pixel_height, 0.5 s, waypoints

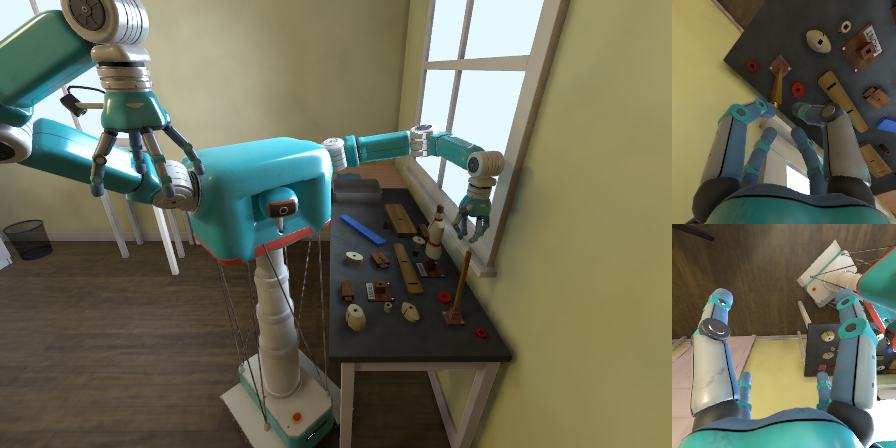R -286 155 461, 0 100 0, 73 0 68, 126, tips 0 -73 123, 72 0 123, 0 72 123, -72 0 123. L 391 435 784, 0 100 1, -100 0 -5, 29, tips 0 21 123, 21 0 123, 0 -21 123, -21 0 123. Base. Camera 754, 0 45 89, 100 -1 0

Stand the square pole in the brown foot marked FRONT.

R152177599 L471239305499505499501t500501499i500500500m500500500r500500500 B500500500
